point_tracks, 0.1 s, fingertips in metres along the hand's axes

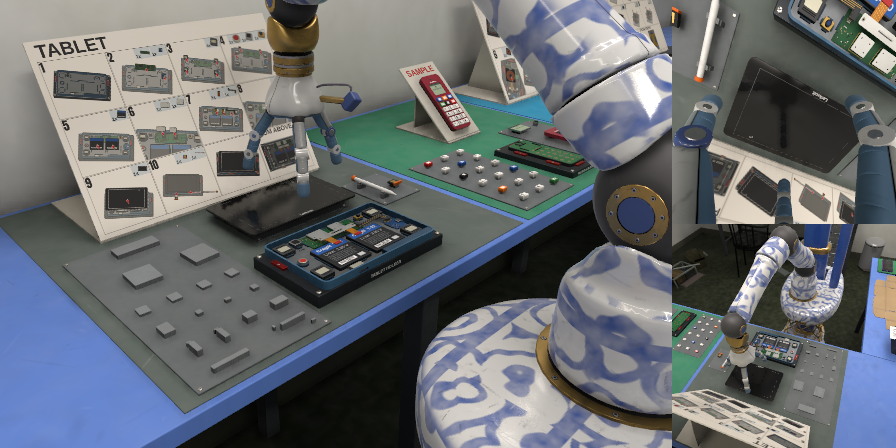R -63 -88 965, -1 90 44, -76 28 -59, 142, tips 0 -83 147, 71 41 147, -71 41 147. Base. Camera 419, -1 -89 -45
0: (293.4, 91.3, 0.911)
1: (334.3, 155.7, 1.012)
2: (251.8, 179.7, 0.917)
3 thumb: (0.000, -0.083, 0.147)
4 index: (0.071, 0.041, 0.147)
5 middle: (-0.071, 0.041, 0.147)
base: (0.000, 0.000, 0.000)

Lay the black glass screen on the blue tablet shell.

0: (292.5, 91.0, 0.914)
1: (332.3, 154.9, 1.017)
2: (252.1, 179.7, 0.918)
3 thumb: (0.000, -0.082, 0.147)
